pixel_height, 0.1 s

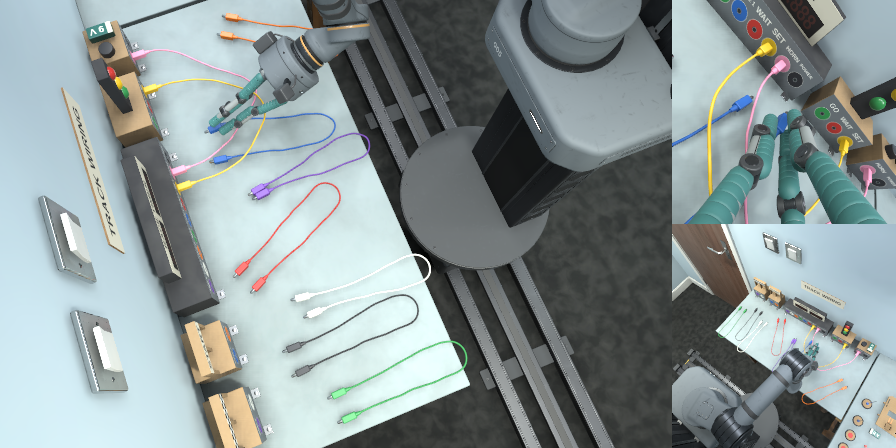R -216 1017 476, -79 47 -40, -42 -88 -21, 14. Base. Camera 1078, 0 96 26, 100 0 0

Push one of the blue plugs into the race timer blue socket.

R216108116493493503486 B500500500
